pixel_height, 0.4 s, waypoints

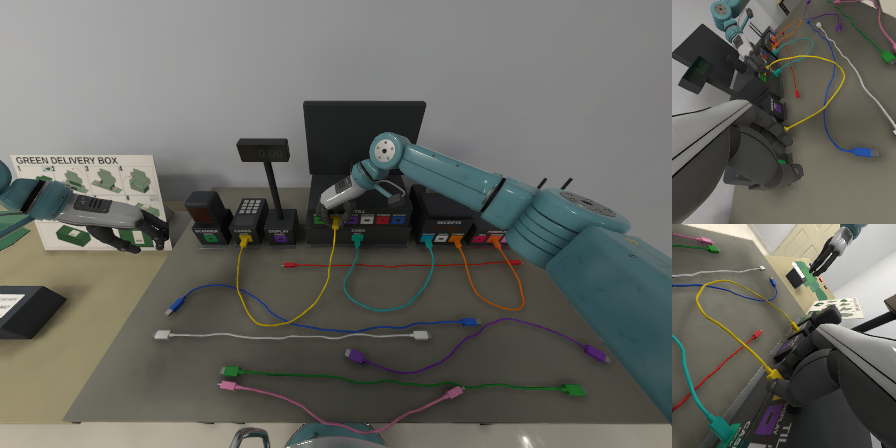R 0 407 405, -3 99 11, -100 -2 -9, 9, tips 19 36 124, 17 61 126, 5 60 125. L -394 365 294, -4 99 10, -94 0 -35, 28, tips 15 -25 124, 21 -69 126, 4 -68 126. Base. Head 0 46. Camera 519, 0 71 70, 100 0 0

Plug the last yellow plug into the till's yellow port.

R337218111501502500491t501527488i503479492m500490495 L147244153499501499499t500499500i500501500m500501500 B500500500 E500500
